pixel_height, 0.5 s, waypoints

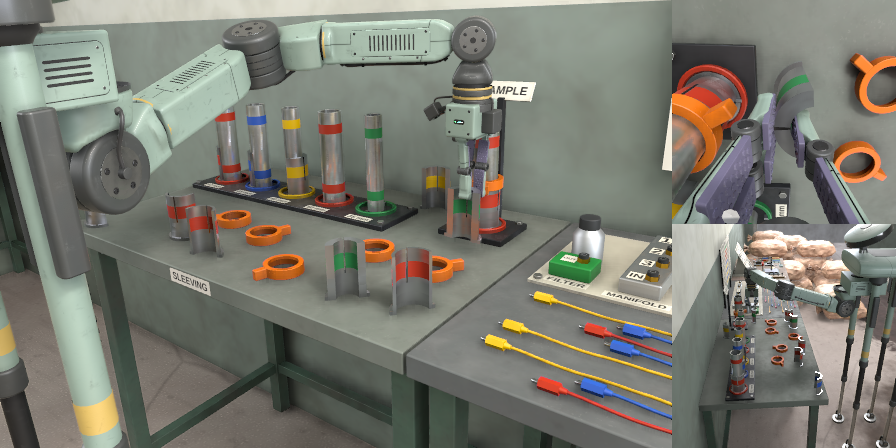R 213 309 1006, -1 100 1, -63 0 -78, 13. Base. Camera 412, -2 34 94, 100 5 0

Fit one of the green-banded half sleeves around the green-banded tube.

R437162135501568507487 B500500500
